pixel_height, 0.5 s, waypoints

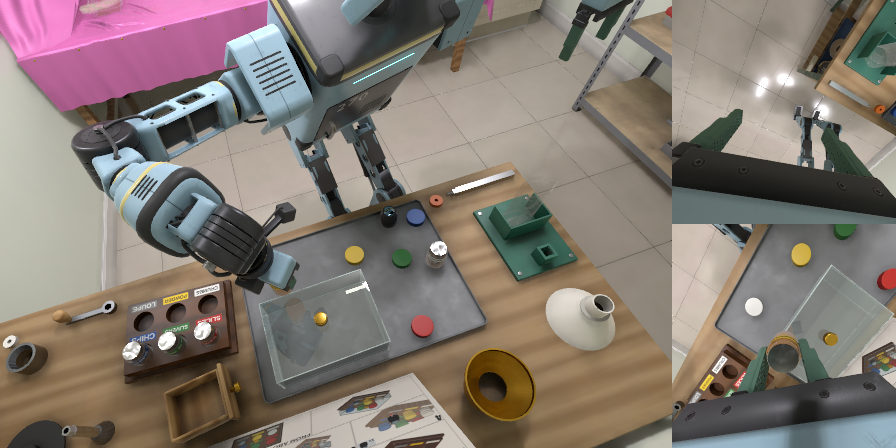R -150 594 259, 9 98 16, 91 -1 -41, 41. L 500 488 735, 0 100 0, -83 0 -55, 110. Base. Camera 769, -6 85 53, 100 8 0

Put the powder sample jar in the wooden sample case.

R180293136499499501487 L584042281500500500500
